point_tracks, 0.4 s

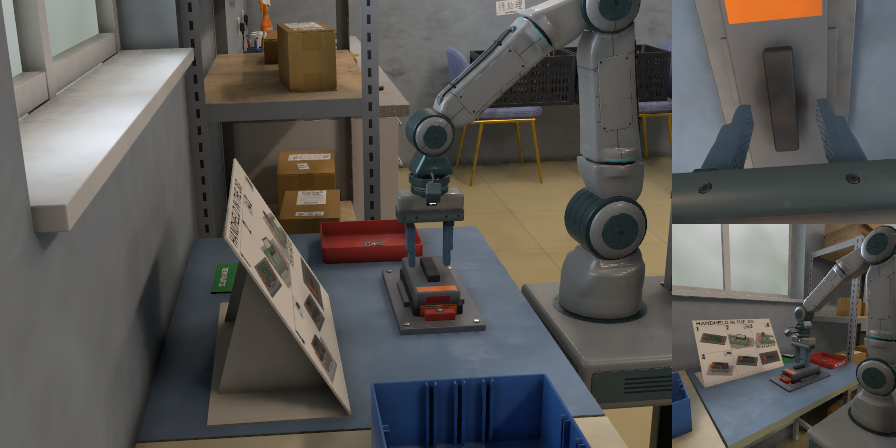R 162 60 1541, 3 95 31, -100 5 -5, 50. Base. Camera 1432, -3 -95 -31
0: (428.4, 191.0, 1.504)
1: (448.0, 256.5, 1.543)
2: (408.1, 258.4, 1.539)
base: (0.000, 0.000, 0.000)

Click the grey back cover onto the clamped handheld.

0: (428.6, 150.6, 1.482)
1: (448.5, 218.0, 1.521)
2: (408.0, 219.8, 1.517)
